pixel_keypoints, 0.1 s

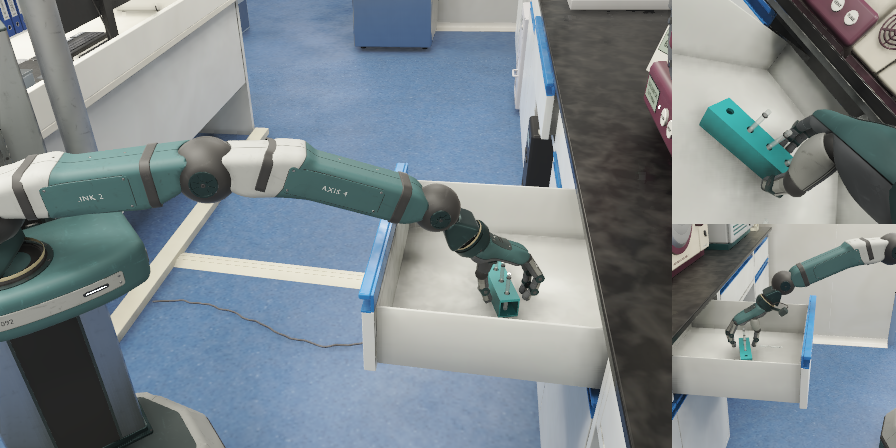R 299 120 1108, 15 84 53, 99 -17 -2, 50, tips 15 14 125, 21 79 125, 4 79 126. Camera 749, -5 -84 -54

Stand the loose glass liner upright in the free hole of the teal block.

R657520503646610504688592499t500500500i500500500m500500500
